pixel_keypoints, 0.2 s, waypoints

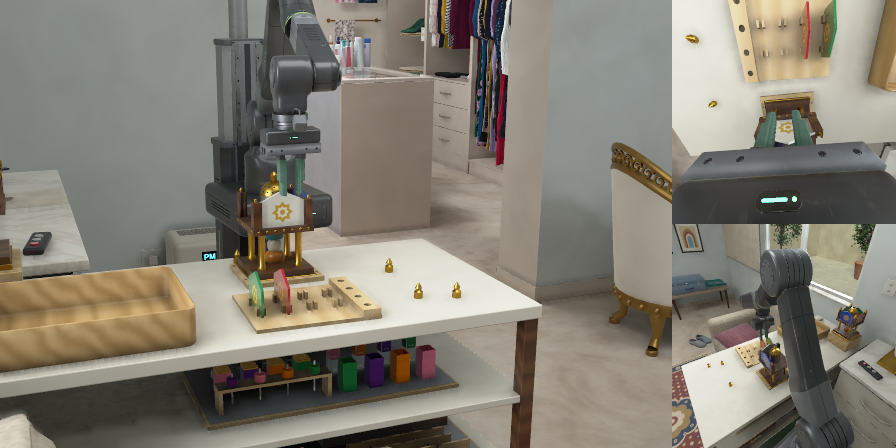R -89 -70 1693, 0 97 26, -94 9 -33, 22. Base. Camera 564, 0 -97 -25

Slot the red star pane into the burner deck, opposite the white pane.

R450393472461483472439485471 B500500500
